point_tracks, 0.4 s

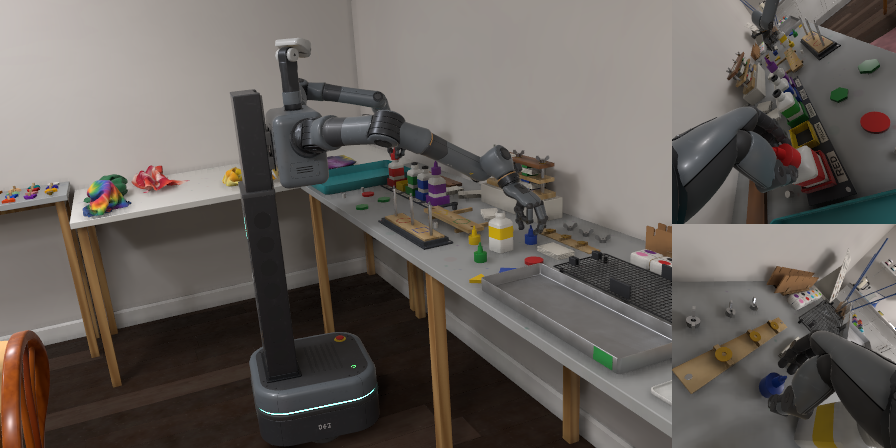R 571 9 1893, 10 95 29, 58 19 -80, 43, tips 16 17 124, 26 76 124, 6 77 125, -13 40 67. L 245 -289 2674, 10 95 30, -52 -20 83, 28, tips 17 -24 123, 26 -69 124, 6 -68 124, -14 -42 56. Base. Camera 669, -10 -95 -29
0: (528.5, 186.6, 1.858)
1: (520.3, 224.0, 1.918)
2: (537.7, 228.1, 1.868)
3: (0.016, 0.017, 0.124)
4: (0.026, 0.076, 0.124)
5: (0.006, 0.077, 0.125)
6: (-0.013, 0.040, 0.067)
10: (391.7, 124.7, 2.638)
11: (390.6, 152.8, 2.693)
12: (397.4, 154.1, 2.654)
13: (0.017, -0.024, 0.123)
14: (0.026, -0.069, 0.124)
15: (0.006, -0.068, 0.124)
16: (-0.014, -0.042, 0.056)
base: (0.000, 0.000, 0.000)

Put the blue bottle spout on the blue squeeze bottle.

0: (529.1, 195.9, 1.867)
1: (522.8, 233.4, 1.921)
2: (536.5, 236.7, 1.882)
3: (0.017, 0.024, 0.124)
4: (0.026, 0.069, 0.124)
5: (0.006, 0.067, 0.125)
6: (-0.013, 0.040, 0.066)
10: (392.0, 125.1, 2.639)
11: (395.3, 152.9, 2.689)
12: (393.2, 154.6, 2.660)
13: (0.018, -0.039, 0.120)
14: (0.025, -0.061, 0.123)
15: (0.006, -0.061, 0.123)
16: (-0.013, -0.043, 0.056)
